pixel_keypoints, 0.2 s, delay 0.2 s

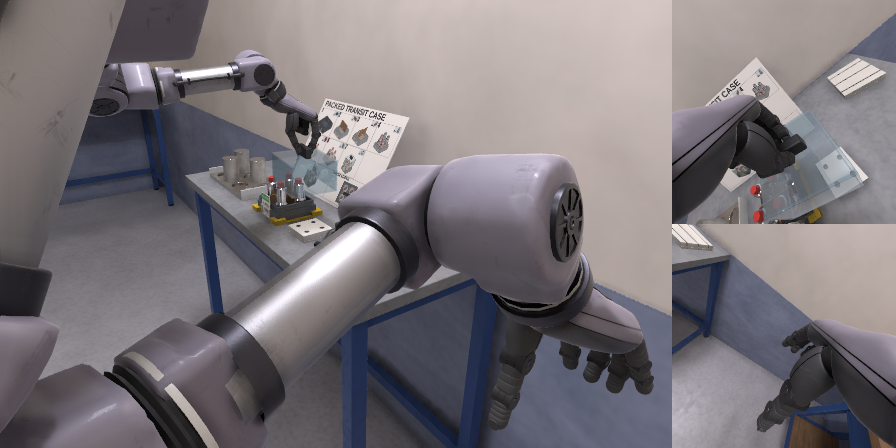R 186 147 424, 1 92 40, 84 -22 49, 96, tips 15 -12 123, 26 105 124, 5 106 125, -16 106 122, -40 102 103. L -78 -183 1152, 4 91 41, -88 23 -41, 10, tips 14 -35 124, 22 -59 126, 5 -59 125, -12 -43 55, -28 -40 51. Base. Camera 501, -1 -92 -40

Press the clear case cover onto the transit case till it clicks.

R729567501662783500743707500 L449301567450373566456371562t506464482i498520491m500516491r500501501l500500500 B500500500
